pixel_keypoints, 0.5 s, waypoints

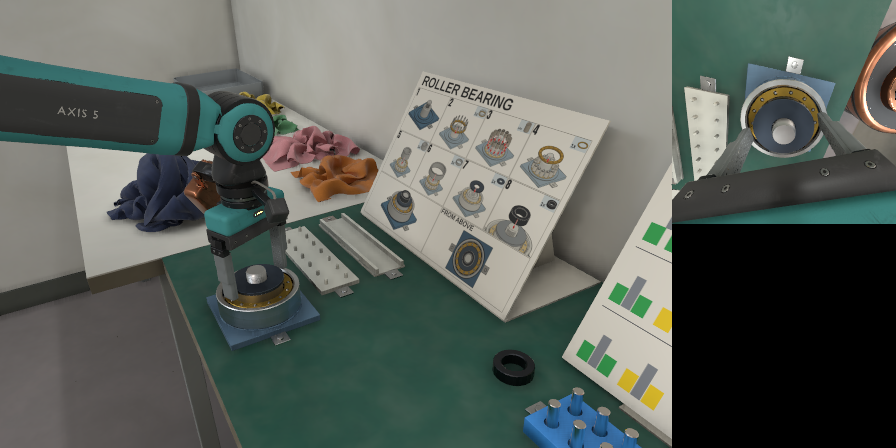R -118 74 797, 6 89 45, -62 39 -68, 90. Camera 486, -6 -89 -45

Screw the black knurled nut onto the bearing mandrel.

R432446464467538468413588465
